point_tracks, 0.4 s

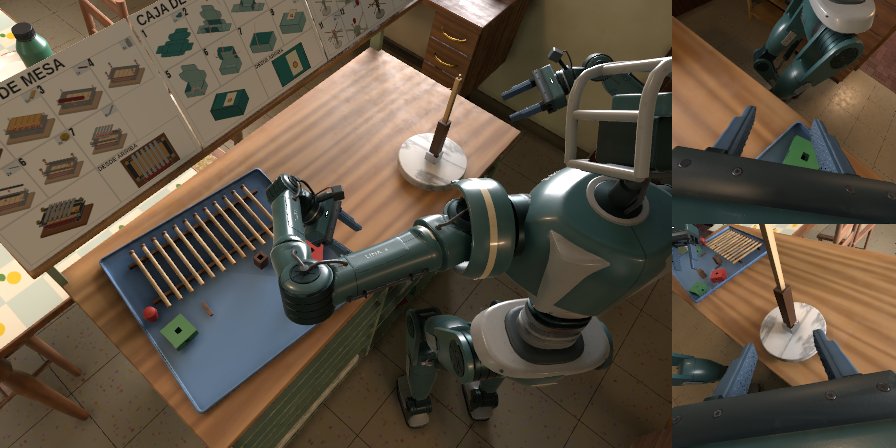R 448 -302 1246, -84 34 41, -8 -84 53, 67. L 38 37 1122, 70 50 50, -21 83 -52, 64. Base. Camera 1916, 4 -54 -84
0: (558.3, 83.4, 1.196)
1: (514.7, 117.4, 1.223)
2: (505.4, 93.2, 1.269)
10: (313.8, 212.7, 1.062)
11: (347.9, 255.0, 1.100)
12: (355.1, 224.1, 1.144)
base: (0.000, 0.000, 0.000)

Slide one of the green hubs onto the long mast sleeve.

0: (558.4, 83.4, 1.196)
1: (514.7, 117.3, 1.223)
2: (505.5, 93.2, 1.269)
10: (305.1, 234.9, 1.097)
11: (328.7, 283.5, 1.122)
12: (346.6, 256.1, 1.163)
